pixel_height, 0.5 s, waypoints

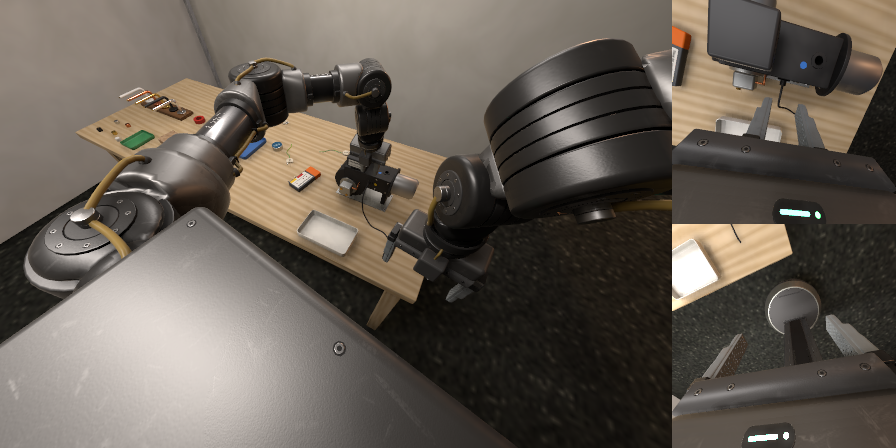R 145 369 152, 0 100 0, 80 0 -60, 110. L 110 503 569, 11 97 22, 88 0 -47, 33. Camera 714, 0 82 57, 100 0 0

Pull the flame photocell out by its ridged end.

R418273345 L367183124500501500500
